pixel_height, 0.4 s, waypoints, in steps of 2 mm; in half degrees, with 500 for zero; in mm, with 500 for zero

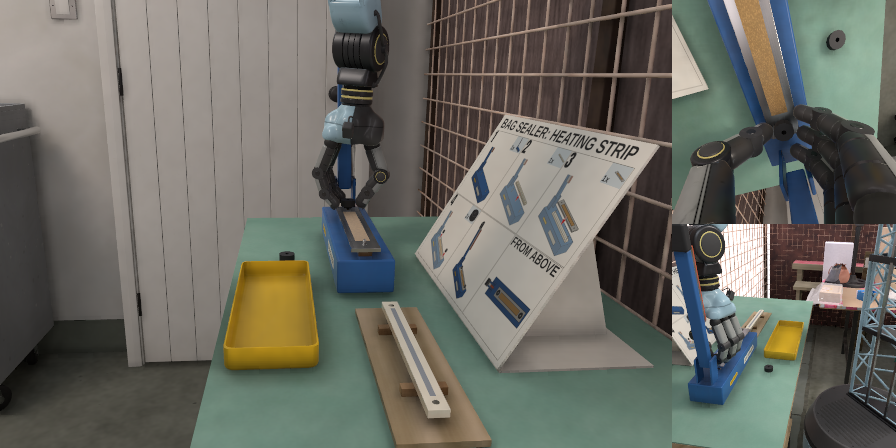R 28 234 1057, -6 100 1, -98 -6 21, 31, tips 0 -27 175, 30 21 177, 0 28 178, -30 21 177. Camera 1094, 0 27 96, 100 -2 0

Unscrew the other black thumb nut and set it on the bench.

R348195430500453500495t500499500i500500500m500495500r500499501
